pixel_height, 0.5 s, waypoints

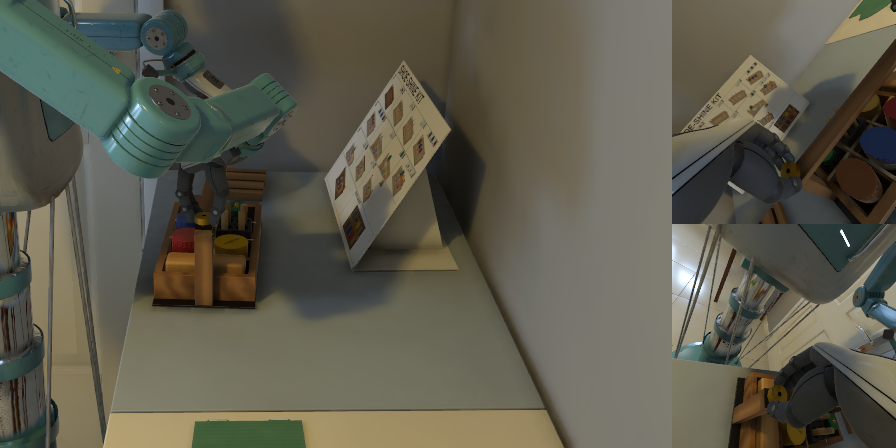R -171 638 1414, 1 100 -1, -84 1 54, 19, tips 14 30 124, 23 64 125, 6 64 125. L -182 638 1726, -1 100 1, -99 -1 14, 19, tips 17 -29 124, 23 -63 125, 6 -63 125. Base. Camera 800, 2 41 91, 100 -5 0

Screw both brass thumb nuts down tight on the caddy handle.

R203214161500620500485t503518494i499492498m500493498 L218143162499618501485t500480494i498510497m500511496 B500500500
